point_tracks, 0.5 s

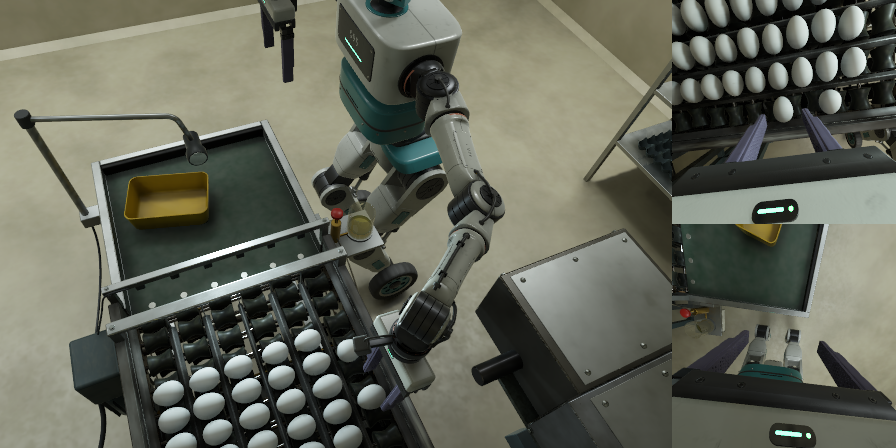R -138 -395 1157, -5 57 82, -39 -77 51, 128. L 81 301 903, -19 63 75, -39 -75 54, 67. Camera 1047, 5 -57 -82
0: (274.7, 11.5, 1.058)
1: (287.7, 77.0, 1.119)
2: (267.4, 40.0, 1.194)
10: (396.8, 356.5, 0.814)
11: (368.5, 362.9, 0.927)
12: (388.6, 405.9, 0.880)

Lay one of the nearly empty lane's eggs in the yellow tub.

0: (274.6, 11.6, 1.058)
1: (287.7, 77.0, 1.119)
2: (267.4, 40.1, 1.194)
10: (391.7, 365.7, 0.839)
11: (364.8, 371.6, 0.951)
12: (383.5, 411.7, 0.907)
